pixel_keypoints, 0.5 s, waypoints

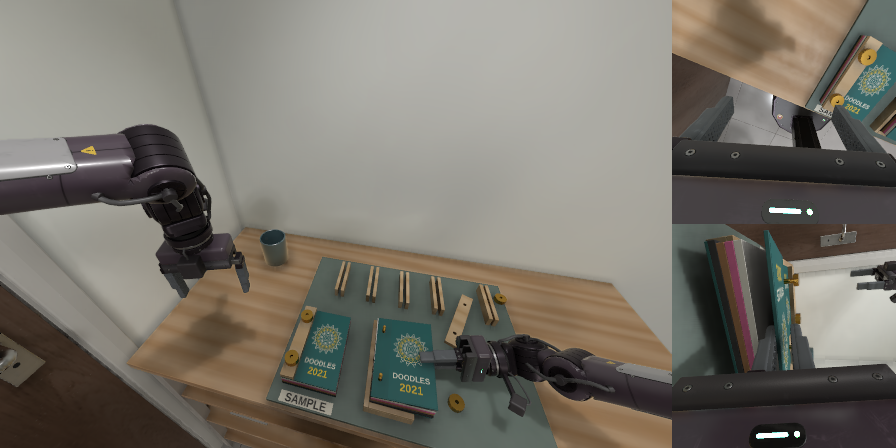R 199 302 541, -98 11 17, -19 -81 -55, 14. L -244 128 489, 0 80 60, 99 -6 9, 110. Base. Camera 659, 0 -80 -60

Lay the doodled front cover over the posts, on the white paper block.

R651652510601679549595668561 L358526499 B500500500
